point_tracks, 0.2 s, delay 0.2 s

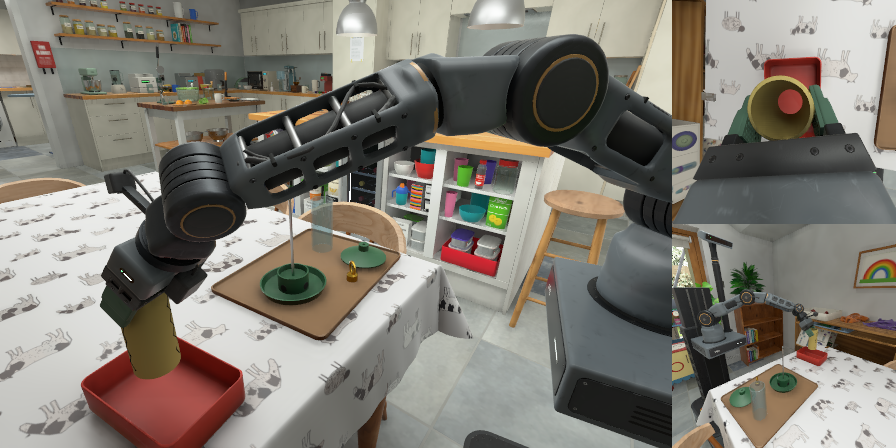R -237 86 426, -59 61 52, 38 -36 85, 57. Camera 444, 1 -92 -40
0: (176.0, 234.7, 0.363)
1: (112.3, 311.3, 0.393)
2: (166.2, 277.4, 0.458)

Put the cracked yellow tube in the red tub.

0: (178.5, 247.3, 0.369)
1: (119.7, 319.1, 0.404)
2: (165.4, 288.8, 0.460)
